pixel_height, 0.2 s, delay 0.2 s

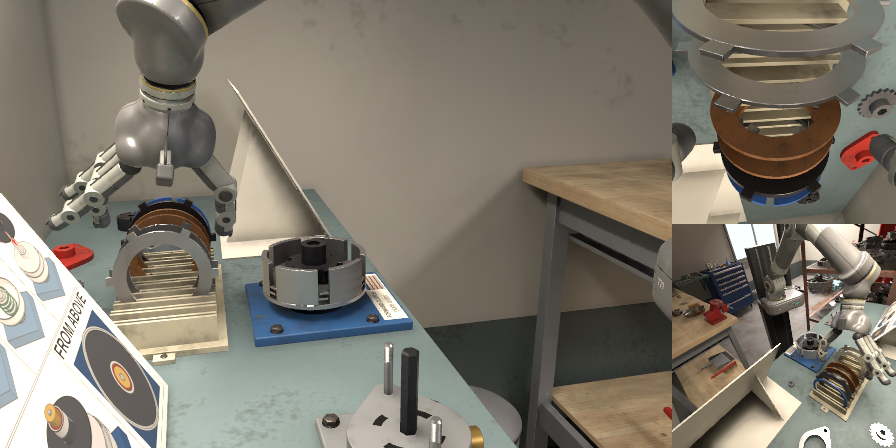R -228 213 751, -22 90 39, -97 -15 -21, 131, tips 0 -78 176, 30 122 159, 0 76 178, -30 119 162. Base. Camera 332, 0 29 96, 100 2 0

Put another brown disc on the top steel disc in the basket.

R163223111500500500494t500504501i500502498m500495501r500505496 B500500500
